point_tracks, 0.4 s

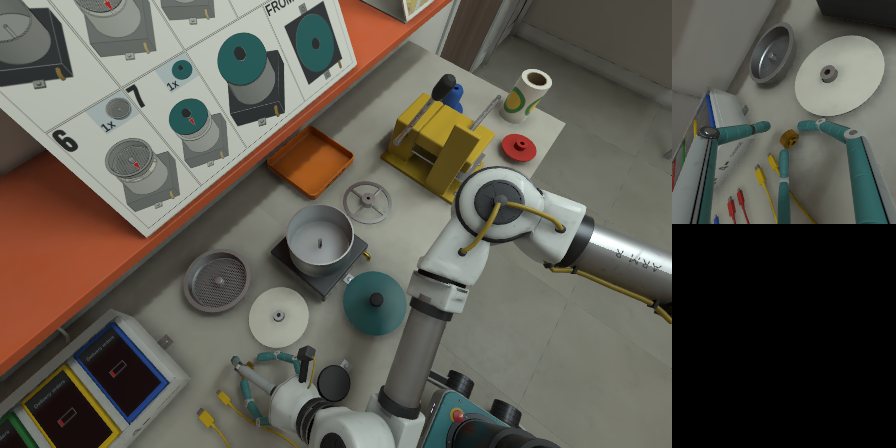R -171 279 620, -66 -2 75, 56 64 52, 48, tips 0 -30 199, 26 15 199, -26 15 200. Camera 725, 5 -45 -89
0: (280.1, 392.6, 0.531)
1: (234.2, 359.3, 0.603)
2: (258.9, 373.5, 0.638)
3: (0.000, -0.030, 0.199)
4: (0.026, 0.015, 0.199)
5: (-0.026, 0.015, 0.200)

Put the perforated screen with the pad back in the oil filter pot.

0: (261.4, 383.0, 0.509)
1: (232.4, 358.4, 0.607)
2: (261.4, 376.0, 0.623)
3: (0.000, -0.029, 0.199)
4: (0.027, 0.016, 0.199)
